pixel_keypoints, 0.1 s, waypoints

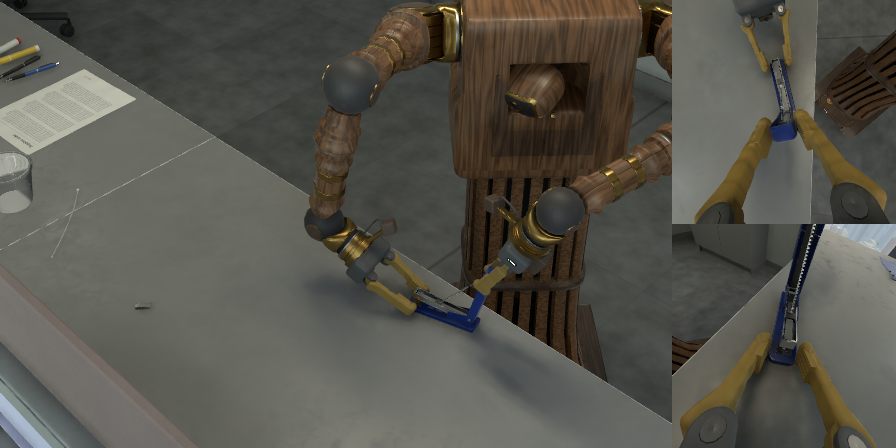R 138 131 1860, 76 65 -6, -52 55 -65, 33. L 254 89 1732, -40 52 76, 51 -56 65, 26. Camera 1298, -4 -78 -63

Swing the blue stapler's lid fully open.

R525543500578604494573613506 L706543499672585498661608500
